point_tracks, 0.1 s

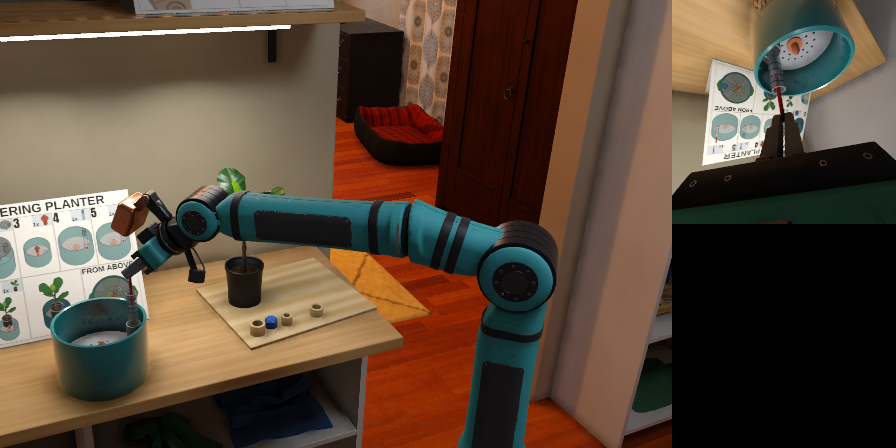R -396 90 1417, -73 49 47, -30 40 -87, 5. Camera 1779, 4 -90 -42
0: (168.6, 239.9, 1.360)
1: (133.3, 266.7, 1.427)
2: (126.3, 272.5, 1.406)

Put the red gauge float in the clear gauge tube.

0: (169.4, 254.1, 1.372)
1: (133.8, 280.6, 1.438)
2: (128.2, 285.4, 1.420)
